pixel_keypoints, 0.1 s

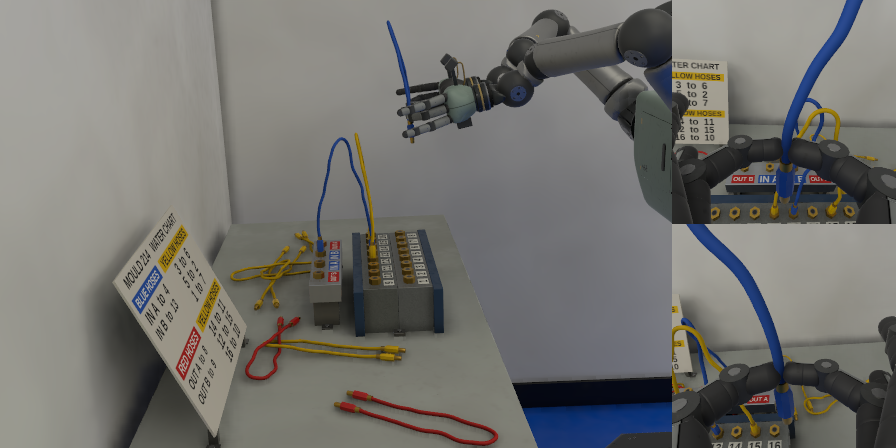R 169 -284 1931, -97 23 8, 0 -30 95, 1, tips 0 -12 129, 23 77 145, 0 7 131, -23 77 145. L 150 -229 1714, -96 23 14, 7 -30 95, 2, tips 0 12 129, 23 -78 145, 0 -8 131, -23 -77 145. Base. Camera 726, -5 -95 -30

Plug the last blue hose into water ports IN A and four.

R611338503563357504563355500t500509494i500499500m500486491r500500500 L606347495552367499551368502t500486491i500500500m500520485r500499500 B500500500
